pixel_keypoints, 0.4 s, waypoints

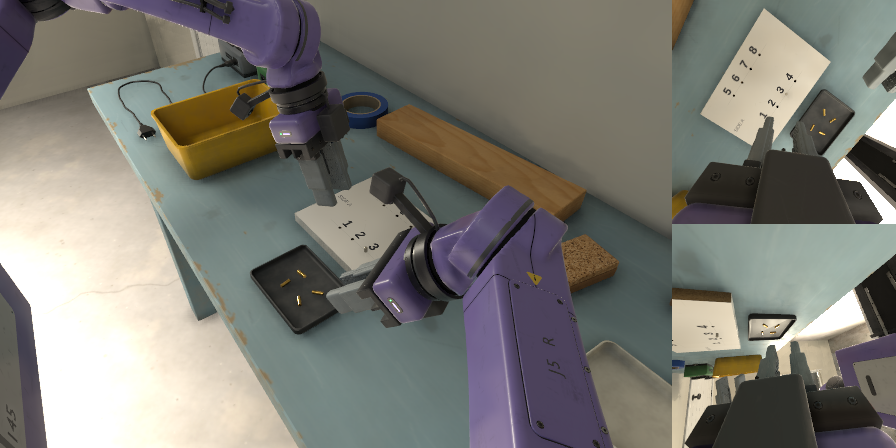R 14 76 551, -60 29 75, -51 59 -63, 20. L -4 -48 657, 28 80 53, -50 59 -63, 30. Camera 1332, -4 -75 -66

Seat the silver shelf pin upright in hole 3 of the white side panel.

done
